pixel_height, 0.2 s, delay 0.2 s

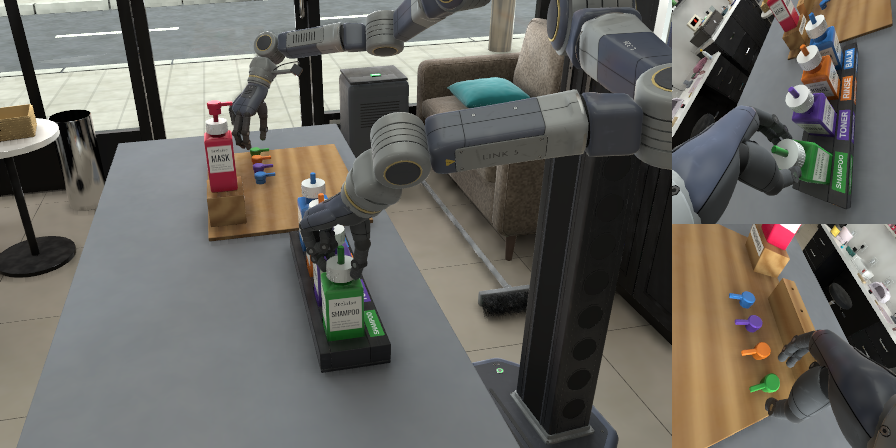R -229 570 1563, 0 100 0, -53 0 -85, 53, tips 15 13 124, 24 81 125, 6 81 125, -10 40 66, -22 39 59. L -9 481 789, 0 100 0, 75 0 -67, 33, tips 18 -22 124, 24 -71 125, 6 -70 125, -10 -43 56, -22 -42 51. Base. Camera 627, -2 46 89, 100 3 0

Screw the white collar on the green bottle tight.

R253139057t500500500i500500500r500500499l500500500 L339264147500475500507t500505500i500496500m500495500r500501500l501501500 B500500500
